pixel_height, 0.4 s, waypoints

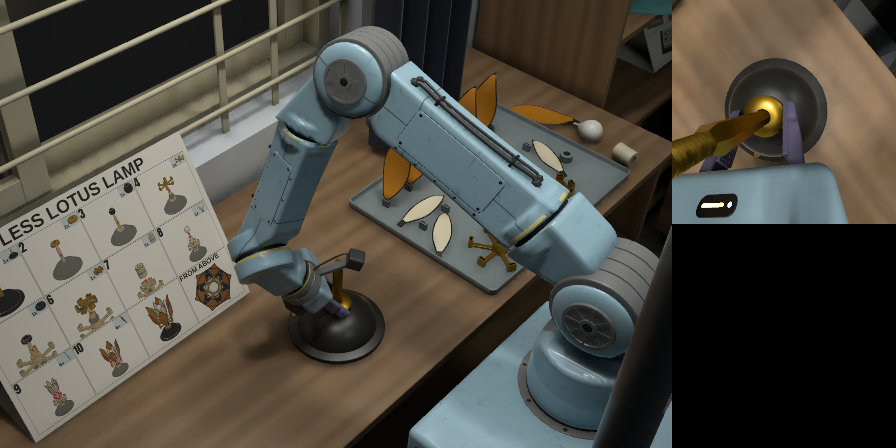R 26 1069 970, 61 78 16, 29 -3 -96, 45. Base. Camera 1139, 1 67 74, 100 -2 0

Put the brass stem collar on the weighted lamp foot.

R339310067500500500490
